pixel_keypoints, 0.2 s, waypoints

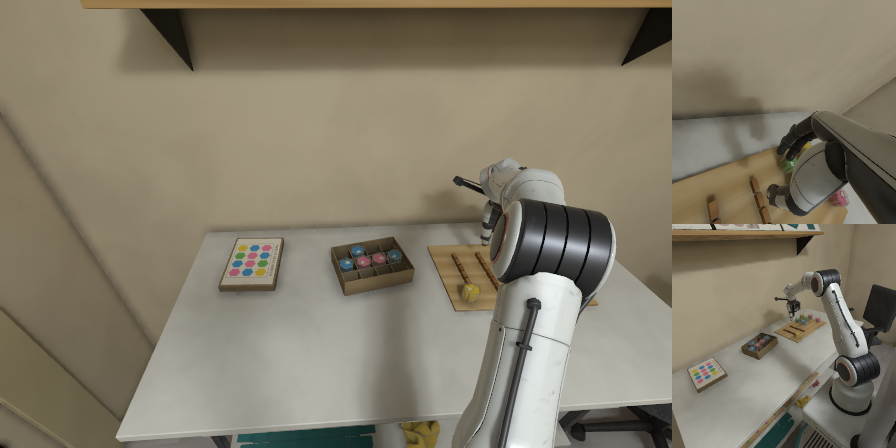R 488 32 944, 4 79 62, 76 -43 49, 54, tips 21 29 177, 34 104 178, 8 104 178, -14 57 93, -30 56 84. Base. Camera 699, 0 -80 -60

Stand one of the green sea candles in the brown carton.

R681468504663525502675506508t500500500i500500500m500500500r500500500l500500500 B500500500
